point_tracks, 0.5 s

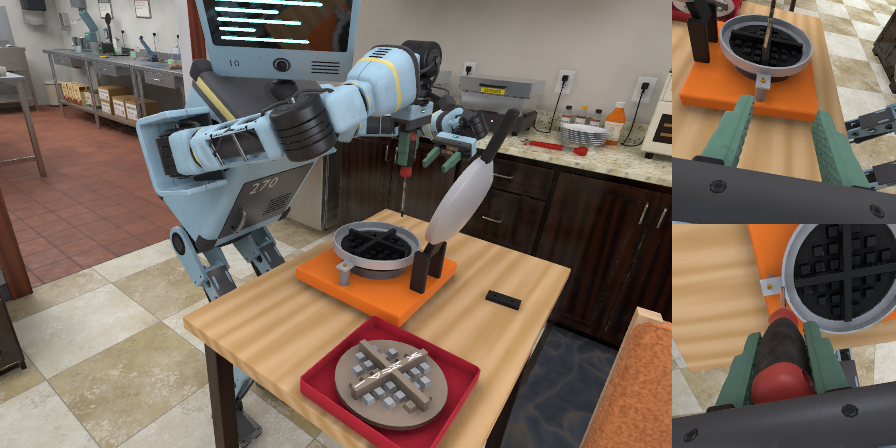R 160 -150 927, -5 91 42, -58 32 -75, 32. L 269 -160 1103, -64 61 -47, -74 -32 60, 49. Base. Camera 520, 5 -90 -42
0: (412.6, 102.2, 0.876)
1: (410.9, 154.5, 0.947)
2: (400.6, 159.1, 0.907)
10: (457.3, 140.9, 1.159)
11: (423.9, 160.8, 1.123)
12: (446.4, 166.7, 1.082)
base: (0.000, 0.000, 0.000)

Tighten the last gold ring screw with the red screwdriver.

0: (416.9, 107.1, 0.897)
1: (407.4, 159.1, 0.956)
2: (412.6, 161.5, 0.940)
